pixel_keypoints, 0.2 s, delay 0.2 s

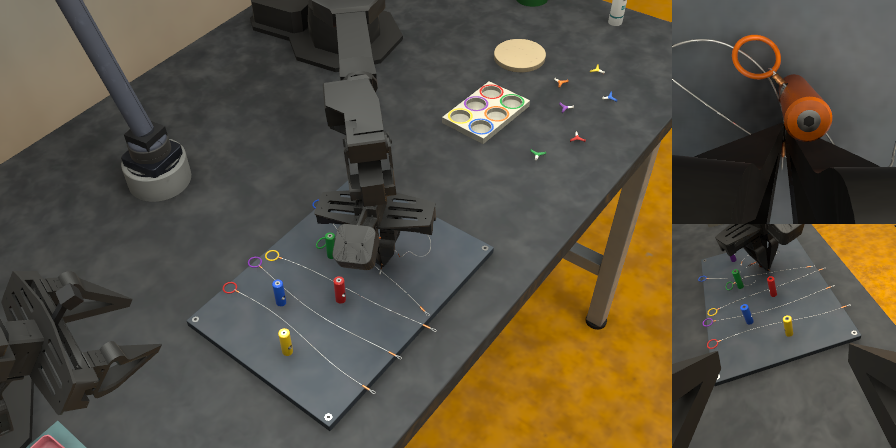R -203 105 785, 69 1 73, 57 61 -55, 66. L 62 49 1063, 13 70 70, 96 10 -28, 1. Camera 819, -7 -69 -72

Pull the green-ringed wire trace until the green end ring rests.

R181671500280611500317699500 L534460497545560495533559493
